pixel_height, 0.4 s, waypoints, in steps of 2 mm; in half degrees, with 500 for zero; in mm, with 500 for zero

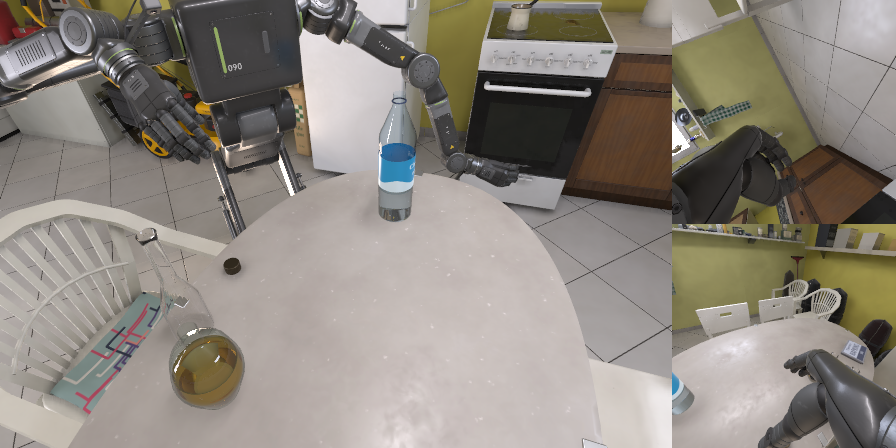R -255 309 622, 49 85 20, 37 1 -93, 96, tips 15 -12 123, 21 104 125, 4 106 125, -13 106 121, -27 102 103. L 534 779 1119, 73 32 60, -59 -15 80, 13, tips 15 -33 124, 21 -61 125, 4 -61 125, -13 -61 121, -28 -63 109. Camera 1376, -4 65 76, 100 7 0

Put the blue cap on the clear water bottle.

R202138528500500500499t500500500i500501499m500500500r500500500l499502499 L467192246540535516501t500500500i501499499m500500500r500501500l500500500
